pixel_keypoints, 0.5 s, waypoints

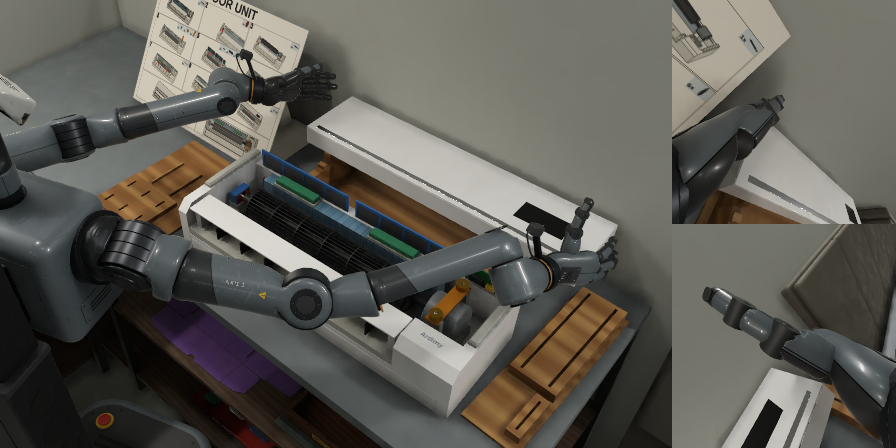R 456 26 1347, 27 -47 84, 95 29 -15, 65, tips 124 25 44, 29 106 123, 6 107 125, -18 107 121. L -33 -293 1645, 88 38 -29, -43 40 -81, 28, tips 58 -103 74, 33 -143 96, 6 -153 101, -22 -144 97. Base. Camera 1165, 0 -72 -69

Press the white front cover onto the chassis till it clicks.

R730589526710529523752547524t500500500i500500500m500499499r500500500 L442306516482334518490327515t501500500i500500501m500500500r500500500 B500500500
